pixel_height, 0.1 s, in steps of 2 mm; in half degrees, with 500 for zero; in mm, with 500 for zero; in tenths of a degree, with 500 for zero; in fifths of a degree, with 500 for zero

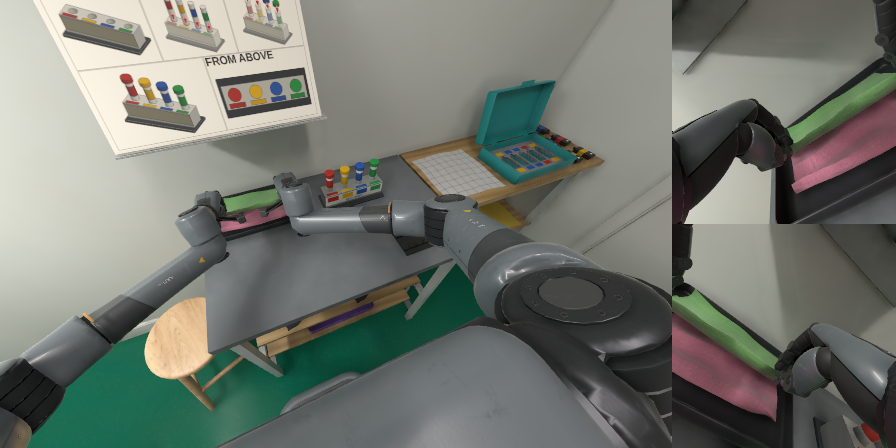R -175 553 566, -14 93 35, -34 -37 86, 0, tips 17 40 122, 24 56 125, 6 56 124, -14 43 56. L -361 552 490, -15 93 34, 34 37 -87, 0, tips 17 -43 122, 24 -57 125, 6 -51 122, -14 -43 57. Base. Head -22 51. Camera 1411, 0 78 63, 100 0 0

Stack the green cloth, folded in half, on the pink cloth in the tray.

R286203420492500496500t501509497i499493498m500496498r500500500 L223220420492500497500t501492497i499507498m500501500r500499499 B500500500
